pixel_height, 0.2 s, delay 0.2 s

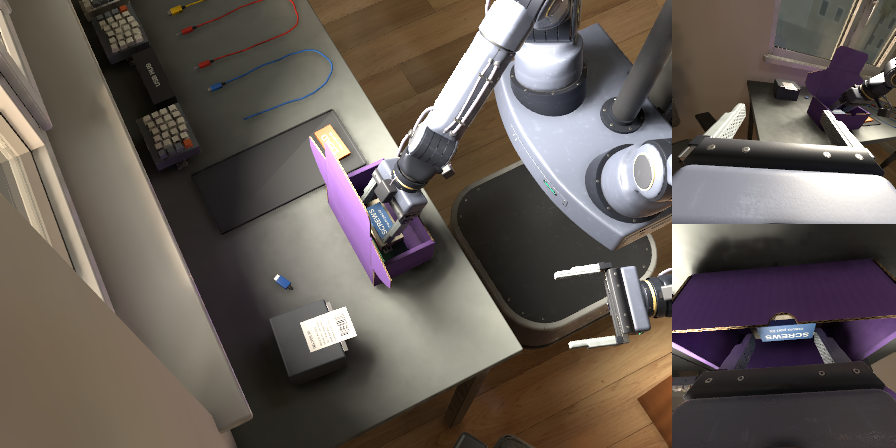R 23 1371 656, -44 87 -22, 45 0 -89, 86. L 347 1267 427, -99 7 -10, -11 -14 98, 110. Base. Camera 1431, -4 90 43, 100 4 0

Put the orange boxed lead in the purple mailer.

R374202110497506494500 L569308164500500500500
